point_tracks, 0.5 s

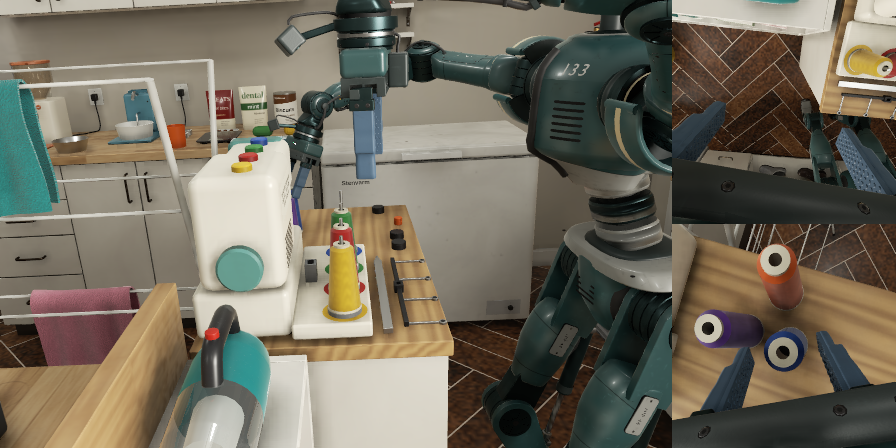R -110 -81 1375, -32 94 11, -49 -26 83, 63. L 40 -80 675, 6 94 33, 14 -33 93, 110. Base. Camera 480, -5 -94 -33
0: (304.3, 140.0, 1.361)
1: (296.1, 192.4, 1.340)
2: (281.2, 184.9, 1.409)
10: (365.4, 46.4, 0.636)
11: (373.6, 142.6, 0.736)
12: (364.5, 167.9, 0.615)
base: (0.000, 0.000, 0.000)

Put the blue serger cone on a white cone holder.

0: (304.9, 148.9, 1.368)
1: (294.3, 199.9, 1.358)
2: (284.3, 194.6, 1.405)
